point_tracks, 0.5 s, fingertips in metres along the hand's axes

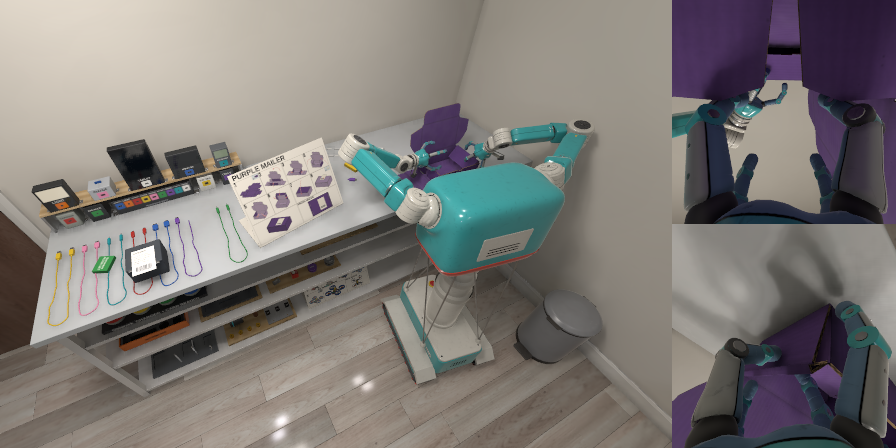R 661 -320 1551, -23 21 95, -91 31 -28, 25, tips 0 -13 117, 73 0 121, 0 25 122, -54 0 118. L 465 -321 1471, 88 -27 39, -39 8 92, 97, tips 0 55 123, 56 0 123, 0 -56 124, -55 0 123. Base. Camera 973, 0 -69 -73
0: (486.4, 147.0, 1.437)
1: (473.2, 156.5, 1.557)
2: (466.1, 158.8, 1.545)
3 thumb: (0.000, -0.013, 0.117)
4 index: (0.073, 0.000, 0.121)
5 middle: (0.000, 0.025, 0.122)
6 ring: (-0.054, 0.000, 0.118)
10: (414.9, 158.9, 1.424)
11: (426.8, 157.4, 1.525)
12: (443.8, 150.4, 1.418)
13 thumb: (0.000, 0.055, 0.123)
14 index: (0.056, 0.000, 0.123)
15 middle: (0.000, -0.056, 0.124)
16 ring: (-0.055, 0.000, 0.123)
base: (0.000, 0.000, 0.000)

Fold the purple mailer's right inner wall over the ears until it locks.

0: (486.2, 147.1, 1.437)
1: (472.9, 156.7, 1.558)
2: (466.2, 158.9, 1.546)
3 thumb: (0.000, -0.012, 0.117)
5 middle: (0.000, 0.024, 0.122)
10: (414.6, 159.8, 1.427)
11: (426.7, 158.2, 1.526)
12: (443.1, 151.5, 1.423)
13 thumb: (0.000, 0.051, 0.124)
14 index: (0.049, 0.000, 0.123)
15 middle: (0.000, -0.050, 0.124)
16 ring: (-0.049, 0.000, 0.123)
